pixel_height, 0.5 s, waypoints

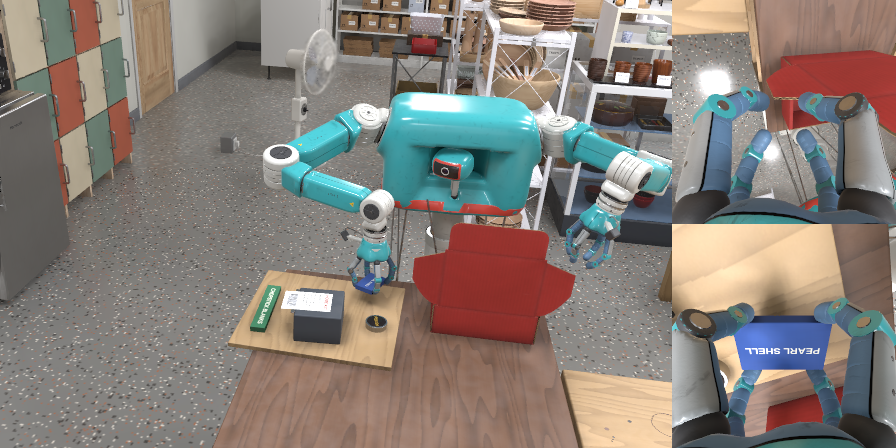R 129 879 1442, 0 100 0, 98 0 20, 68, tips 0 -41 123, 41 0 123, 0 40 123, -40 0 123. L 572 687 1265, -25 97 4, -79 -18 -59, 38, tips 0 26 123, 26 0 123, 0 -26 123, -26 0 123. Base. Camera 940, 2 45 90, 100 -4 0

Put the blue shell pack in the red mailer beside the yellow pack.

R437270119502562500485t500510498i483500496m500485497r517500496 L580256252500500500499i501500500m500499500r499500501 B500500500
